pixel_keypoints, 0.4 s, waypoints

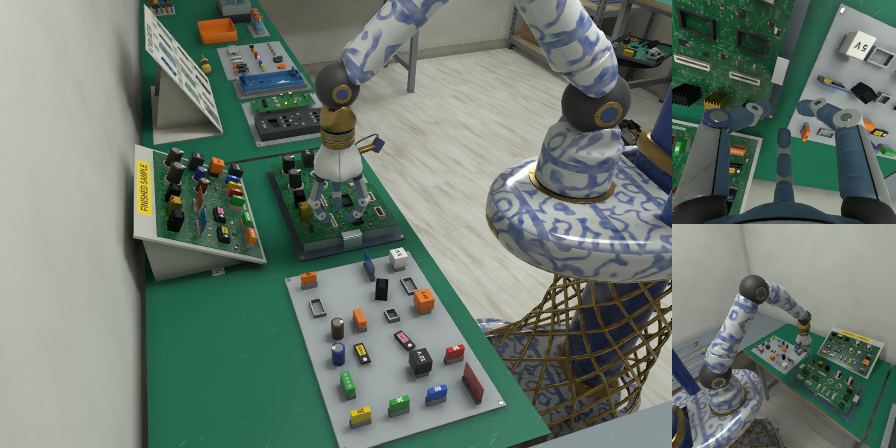R 5 -25 987, 1 79 61, 7 61 -79, 35, tips 0 -26 147, 22 13 147, -22 13 147. Base. Camera 697, -2 -79 -62

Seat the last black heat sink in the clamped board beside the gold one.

R539456421537522431537556423t500500500i501501500m500500500 B500500500
